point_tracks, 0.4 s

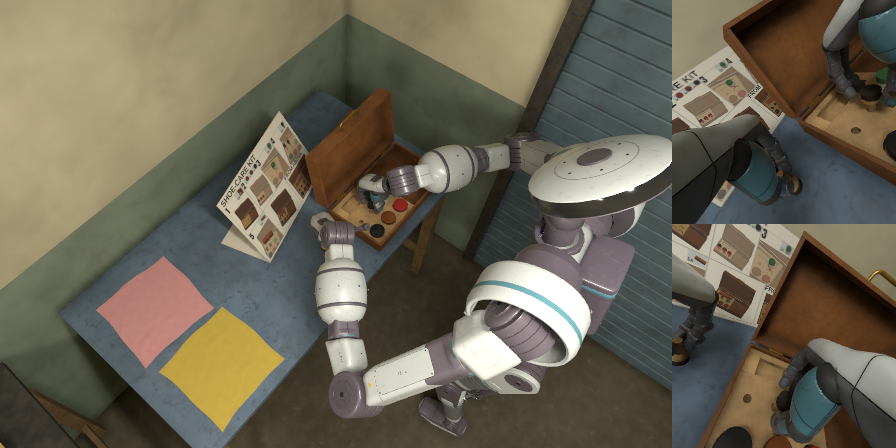R 120 -68 1828, 4 56 83, -62 -64 46, 39, tips 21 28 153, 30 88 154, 6 87 154. L -33 52 1782, 1 52 86, 50 74 -45, 6, tips 21 -43 154, 30 -70 155, 6 -69 155. Base. Camera 1608, 0 -52 -85
0: (370.5, 181.7, 1.728)
1: (375.6, 208.7, 1.814)
2: (364.4, 198.1, 1.841)
3: (0.021, 0.028, 0.153)
4: (0.030, 0.088, 0.154)
5: (0.006, 0.087, 0.154)
10: (324.3, 219.9, 1.680)
11: (327.0, 241.5, 1.777)
12: (323.2, 235.7, 1.788)
13: (0.021, -0.043, 0.154)
14: (0.030, -0.070, 0.155)
15: (0.006, -0.069, 0.155)
base: (0.000, 0.000, 0.000)

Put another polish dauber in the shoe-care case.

0: (370.5, 181.3, 1.727)
1: (375.6, 208.4, 1.812)
2: (364.3, 197.7, 1.840)
3: (0.022, 0.028, 0.153)
4: (0.029, 0.088, 0.154)
5: (0.006, 0.088, 0.154)
10: (324.2, 219.6, 1.678)
11: (326.6, 240.5, 1.776)
12: (323.6, 236.1, 1.785)
13: (0.022, -0.053, 0.150)
14: (0.030, -0.066, 0.153)
15: (0.006, -0.064, 0.154)
